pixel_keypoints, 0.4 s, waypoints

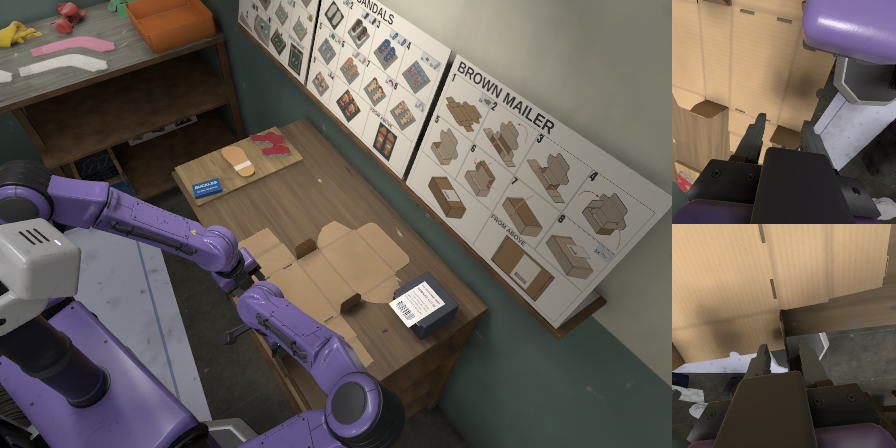R -139 281 1068, 4 58 81, 58 64 -50, 42. L -205 152 1104, 21 49 85, -75 63 -18, 50. Base. Camera 1884, -1 -62 -78

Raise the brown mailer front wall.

R431645501434662500447692499 L397562498405606499428580497 B500500500
